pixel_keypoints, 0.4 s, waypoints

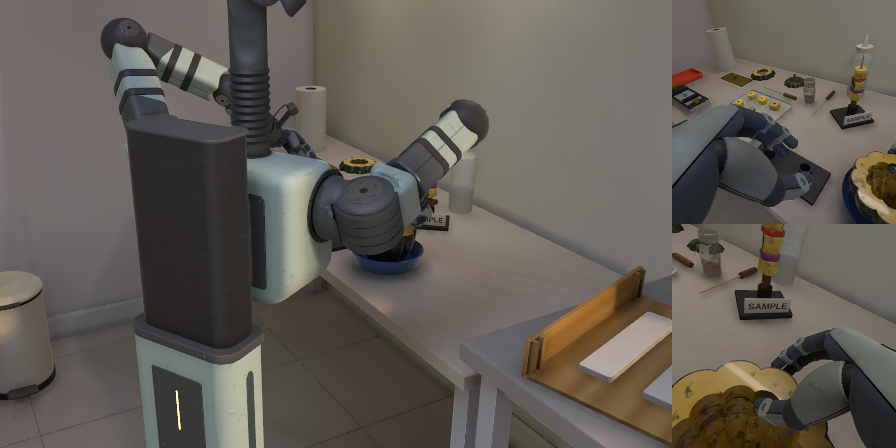R 165 0 1776, -40 62 67, 77 -16 61, 31, tips 13 19 105, 20 61 105, 5 63 105, -8 36 47. L -61 -152 1690, 67 69 27, 0 37 -93, 25, tips 13 -21 104, 20 -58 106, 5 -58 105, -9 -34 55. Base. Camera 747, 1 -93 -37

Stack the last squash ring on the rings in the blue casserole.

R590449499558500498575494501t500494500i500504500m500502500r500498507 L437345500472406498473396502t500500500i500500500m500500500r500500500 B500500500
